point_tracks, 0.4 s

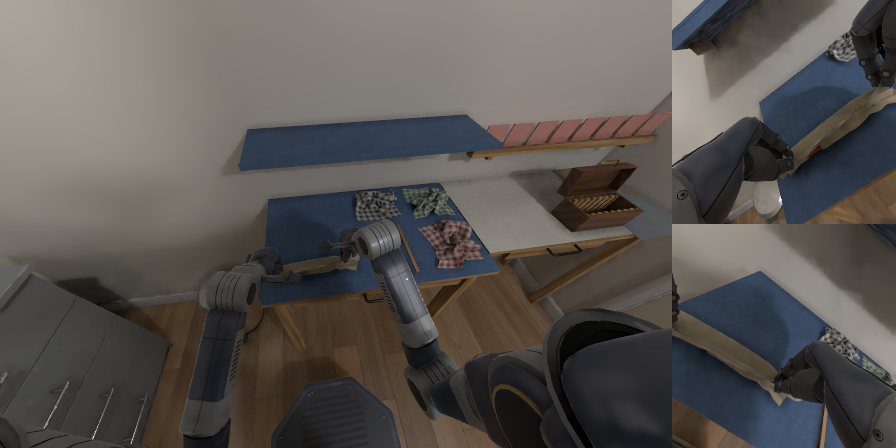R 28 100 667, -8 71 70, -22 -70 68, 0, tips 16 44 126, 21 55 127, 3 51 126, -12 47 122, -28 50 109. L -165 138 639, 7 54 84, 8 83 -55, 0, tips 16 -42 125, 22 -55 127, 4 -48 126, -13 -47 121, -28 -49 109. Base. Head -9 49. Camera 1442, 0 -66 -75
0: (349.4, 228.7, 0.583)
1: (345.2, 259.3, 0.660)
2: (343.6, 253.9, 0.673)
3: (0.016, 0.044, 0.126)
4: (0.021, 0.055, 0.127)
5: (0.003, 0.051, 0.126)
6: (-0.012, 0.047, 0.122)
7: (-0.028, 0.050, 0.109)
10: (262.8, 253.2, 0.539)
11: (276.8, 274.8, 0.633)
12: (277.2, 268.1, 0.644)
13: (0.016, -0.042, 0.125)
14: (0.022, -0.055, 0.127)
15: (0.004, -0.048, 0.126)
16: (-0.013, -0.047, 0.121)
17: (-0.028, -0.049, 0.109)
base: (0.000, 0.000, 0.000)
head: (-0.149, 0.850)

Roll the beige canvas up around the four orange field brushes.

0: (351.5, 239.3, 0.572)
1: (346.2, 265.5, 0.658)
2: (344.5, 259.6, 0.670)
3: (0.016, 0.063, 0.119)
4: (0.020, 0.042, 0.122)
5: (0.004, 0.047, 0.124)
7: (-0.028, 0.049, 0.109)
10: (262.7, 253.3, 0.539)
11: (276.7, 274.8, 0.633)
12: (277.2, 268.1, 0.644)
13: (0.016, -0.059, 0.119)
14: (0.020, -0.043, 0.122)
15: (0.005, -0.042, 0.123)
17: (-0.027, -0.050, 0.109)
head: (-0.151, 0.850)
